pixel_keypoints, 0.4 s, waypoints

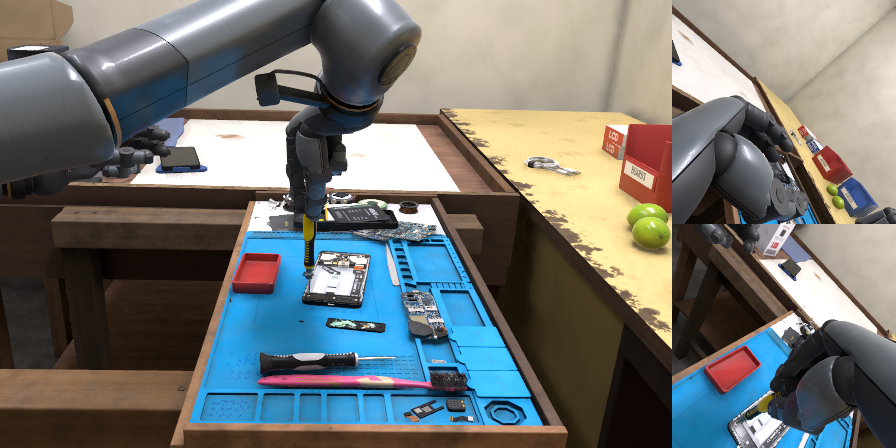R -29 -24 698, -4 91 42, -31 -41 86, 4, tips 17 35 123, 24 57 125, 6 54 125, -14 43 56. L -227 -91 761, 100 7 -3, -6 40 -92, 43, tips 17 -17 124, 26 -76 125, 6 -76 125, -13 -40 67. Camera 353, 3 -93 -36

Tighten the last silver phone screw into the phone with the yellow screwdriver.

R469310503468473506475464500t501510497i500493498m500495498r500500500 L218378499305398498322376499t500500500i500500500m500500500r500500500
